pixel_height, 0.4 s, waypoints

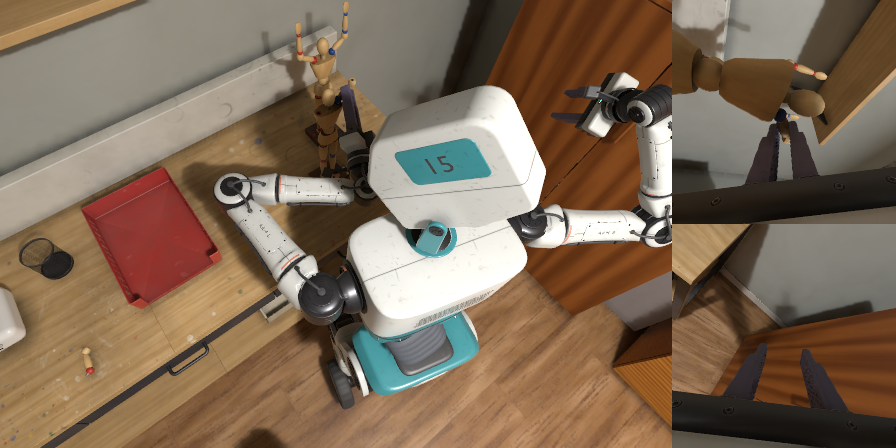R 594 725 728, -8 71 70, 43 -61 66, 50. L 44 706 738, -17 -24 96, -41 -87 -28, 15. Base. Camera 1040, 2 88 47, 100 -2 0

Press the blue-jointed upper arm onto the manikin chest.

R563104315 L346095327500500500485 B500500500
